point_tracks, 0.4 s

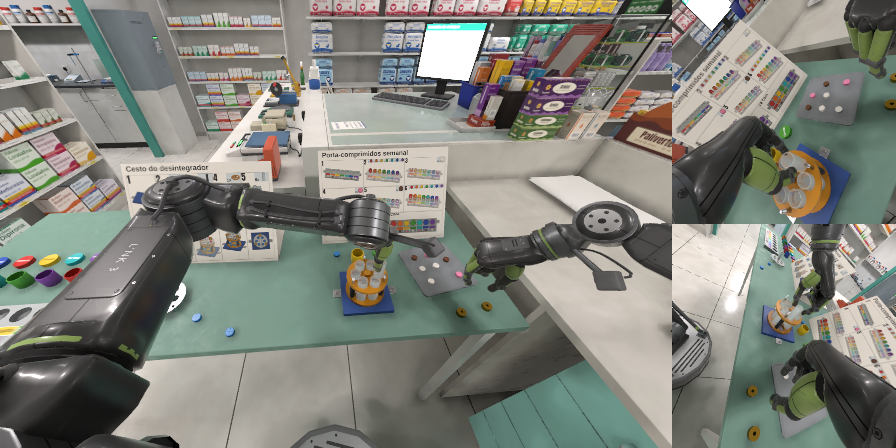R 323 133 499, 0 76 65, -94 -23 27, 18, tips 15 24 124, 15 70 125, 6 43 74, -10 41 66, -22 39 60. L 108 90 538, 0 76 65, -44 58 -68, 11, tips 15 -28 124, 15 -63 125, 7 -45 63, -10 -43 55, -22 -42 51. Base. Camera 549, 0 -76 -65
0: (507.1, 245.6, 0.421)
1: (489.4, 285.4, 0.494)
2: (470.6, 280.2, 0.504)
3: (0.015, 0.024, 0.124)
4: (0.015, 0.070, 0.125)
5: (0.006, 0.043, 0.074)
6: (-0.010, 0.041, 0.066)
7: (-0.022, 0.039, 0.060)
10: (387.4, 222.2, 0.460)
11: (377.8, 265.0, 0.527)
12: (381.7, 255.9, 0.548)
13: (0.015, -0.028, 0.124)
14: (0.015, -0.063, 0.125)
15: (0.007, -0.045, 0.063)
16: (-0.010, -0.043, 0.055)
17: (-0.022, -0.042, 0.051)
base: (0.000, 0.000, 0.000)

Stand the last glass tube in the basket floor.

0: (507.0, 245.6, 0.421)
1: (489.4, 285.4, 0.494)
2: (470.5, 280.2, 0.504)
4: (0.015, 0.069, 0.125)
5: (0.007, 0.043, 0.074)
6: (-0.010, 0.041, 0.065)
7: (-0.021, 0.039, 0.060)
10: (386.8, 226.2, 0.467)
11: (378.2, 266.2, 0.538)
12: (380.6, 260.4, 0.551)
13: (0.016, -0.036, 0.122)
14: (0.017, -0.056, 0.123)
16: (-0.010, -0.044, 0.055)
17: (-0.021, -0.042, 0.050)
